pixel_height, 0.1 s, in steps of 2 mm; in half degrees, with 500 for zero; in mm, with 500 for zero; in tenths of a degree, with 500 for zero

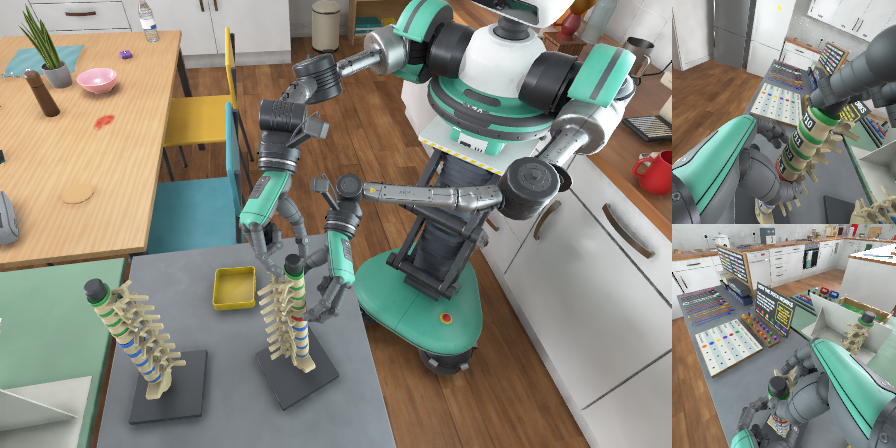R -53 494 377, 42 81 -41, -71 0 -71, 22, tips 15 21 124, 15 73 125, 6 44 74, -10 40 66, -22 39 60. L -39 613 379, -69 57 -45, -54 1 84, 55, tips 15 -12 124, 24 -82 125, 6 -82 125, -10 -40 66, -21 -39 60. Base. Camera 1621, 3 74 68, 100 -4 0

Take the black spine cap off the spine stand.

R290260562500500500501t500500500i500500500m500500500r500500500l500500500 L299300503500500500501t500499500i500499500m500501500r500500500l500500500 B500500500
